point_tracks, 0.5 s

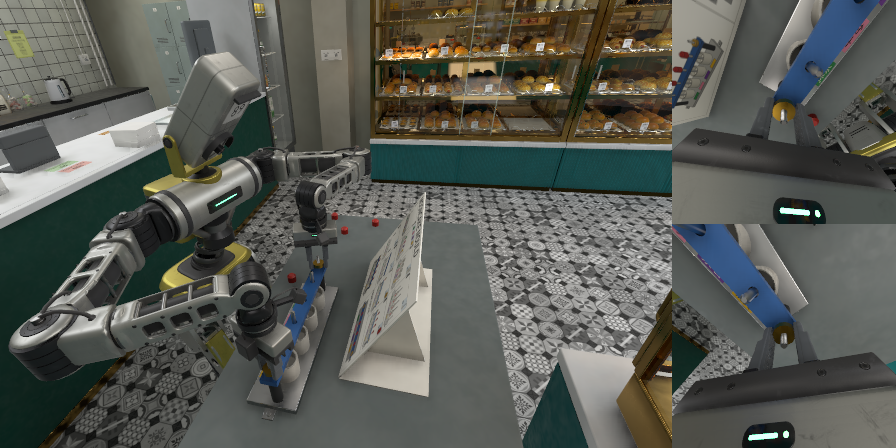R -127 276 649, 6 85 52, 79 28 -54, 27. L -48 107 921, 6 85 52, -100 9 -3, 29. Base. Camera 1529, -6 -85 -52
0: (258.4, 322.9, 0.587)
1: (261.1, 360.2, 0.662)
2: (277.9, 372.5, 0.637)
10: (313.4, 224.8, 0.858)
11: (308.6, 262.8, 0.920)
12: (326.3, 261.2, 0.922)
base: (0.000, 0.000, 0.000)

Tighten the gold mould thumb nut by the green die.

0: (258.4, 322.9, 0.587)
1: (272.3, 358.5, 0.664)
2: (266.3, 374.4, 0.635)
10: (313.8, 224.8, 0.858)
11: (314.8, 258.9, 0.934)
12: (320.9, 265.4, 0.907)
